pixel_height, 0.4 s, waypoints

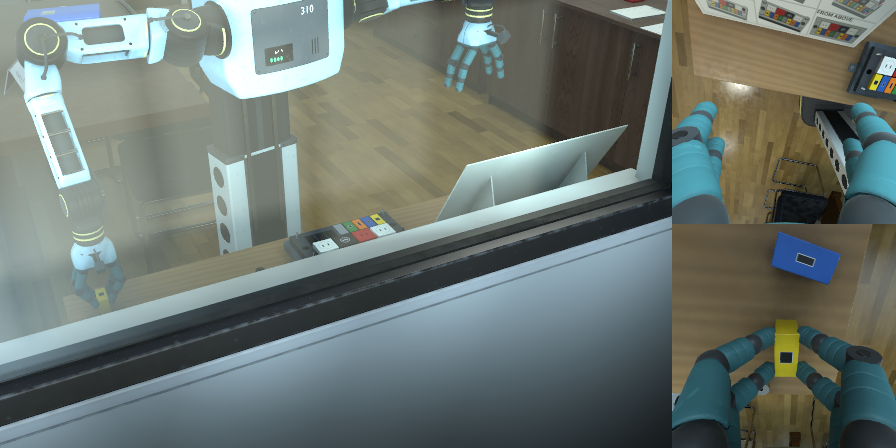R -506 921 1306, 0 100 0, -89 0 -45, 15, tips 18 -13 130, 19 18 131, -19 17 131, -19 -15 130. L 302 628 1721, 0 100 0, -81 0 -59, 112, tips 19 66 131, 19 -66 131, -19 -66 131, -19 66 131. Base. Camera 966, -1 51 86, 100 3 0

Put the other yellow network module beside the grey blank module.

R145273072500500500485t500533479i500453464m500454464r500543466 L474076338500500500500 B500500500
